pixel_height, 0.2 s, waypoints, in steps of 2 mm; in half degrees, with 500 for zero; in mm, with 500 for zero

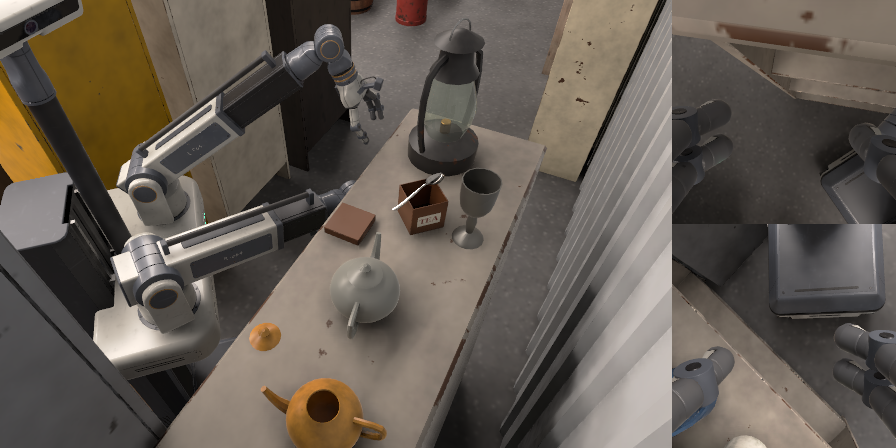R -85 1111 839, -41 88 -24, -30 12 95, 59, tips 0 -39 146, 12 37 147, -12 37 147. L 63 761 1020, 40 92 -2, -37 14 -92, 70, tips 0 48 146, 12 -39 147, -12 -39 147. Camera 2069, -3 74 67, 100 4 0

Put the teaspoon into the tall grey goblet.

R320264479501500498501t500500500i500501500m500501500 L369131668508541474477t500485500i500511500m500511500
